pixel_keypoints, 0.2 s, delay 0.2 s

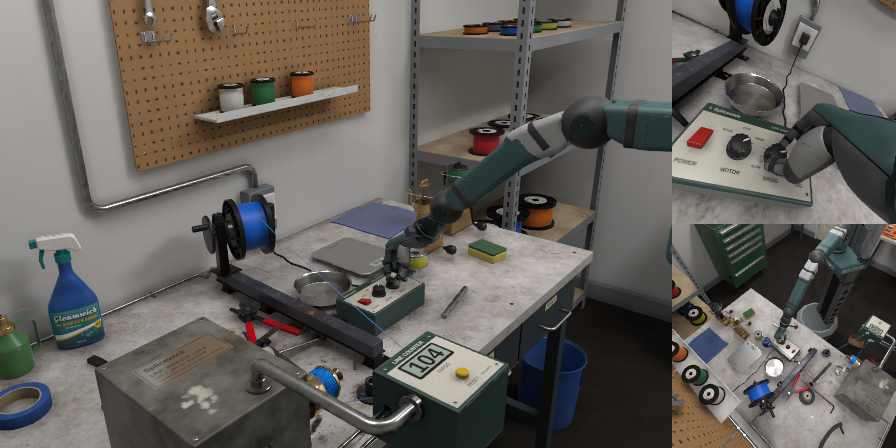R 139 134 1453, -18 97 18, -52 -25 82, 13, tips 19 26 124, 15 63 124, 7 45 63. Base. Camera 1546, -3 -93 -37

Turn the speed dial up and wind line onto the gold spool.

R552511488558582504551579493t502541480i506468485m500500500
